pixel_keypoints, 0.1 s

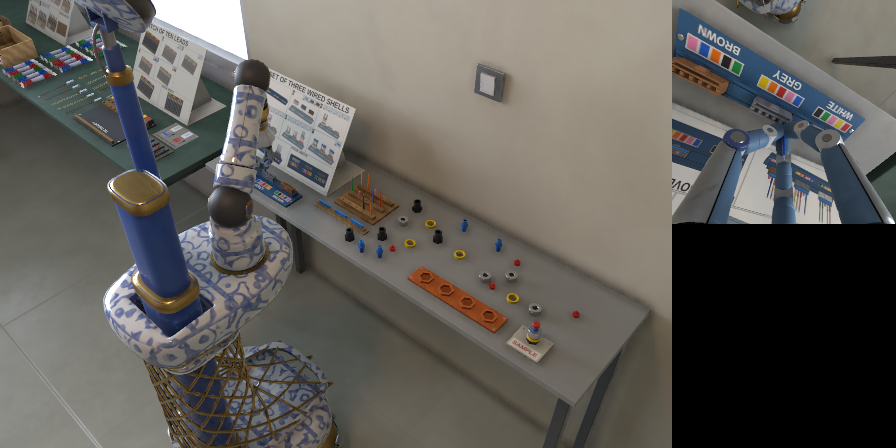R -240 -199 2153, 4 75 66, -70 -45 55, 0, tips 0 -8 146, 6 3 146, -8 4 145. Base. Camera 2099, -4 -75 -66

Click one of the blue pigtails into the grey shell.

R424366501431414500425409502t500499500i500500500m499501500
